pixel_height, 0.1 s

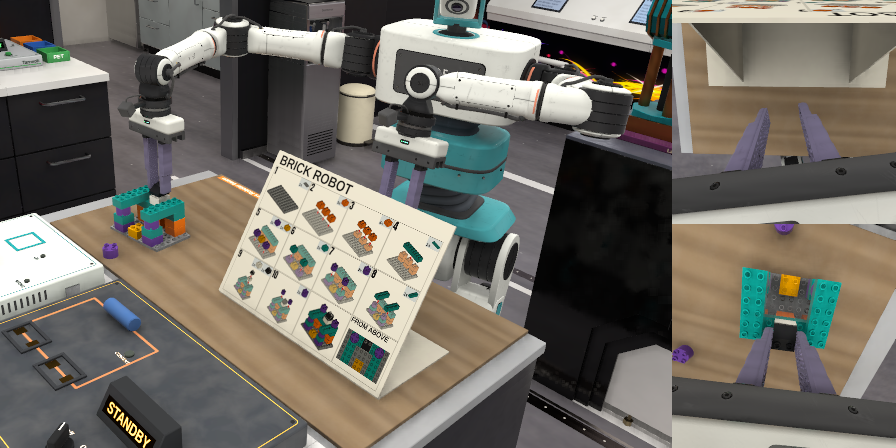R -353 631 1424, 0 100 0, -79 0 61, 31. L 144 561 1167, -12 98 -17, -81 0 59, 41. Base. Camera 748, 3 44 90, 100 -6 0

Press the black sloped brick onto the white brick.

R158185116500500500484 L393219187
